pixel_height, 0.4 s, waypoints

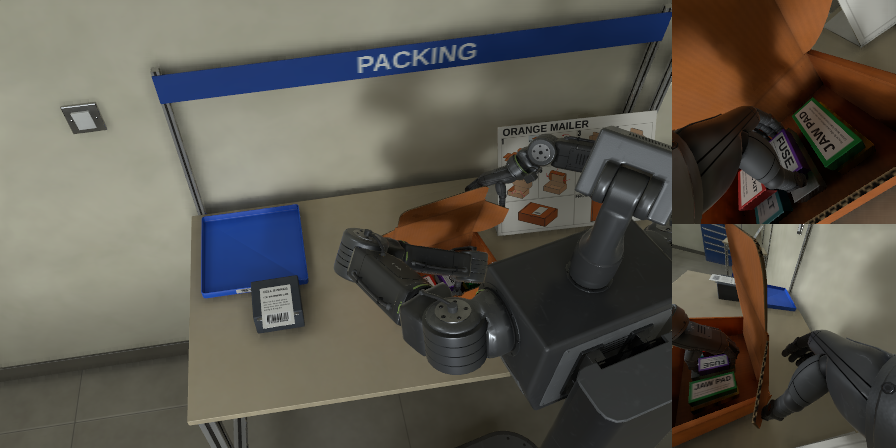R 313 1154 1024, -17 92 -36, -91 0 42, 69, tips 9 -2 105, 18 80 105, 3 81 106, -10 81 103, -23 80 90. L 225 1287 904, 0 100 0, 35 0 -94, 55, tips 12 -5 105, 17 -73 105, 3 -73 105, -10 -73 102, -23 -69 92. Base. Camera 1327, -4 76 65, 100 5 0

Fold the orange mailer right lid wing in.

R481211172479520512499t506500500i500498500m500498500r500498500l500499500 L449278037500500500485t501483499i500508500m500505500r500502500l500500500 B500500500
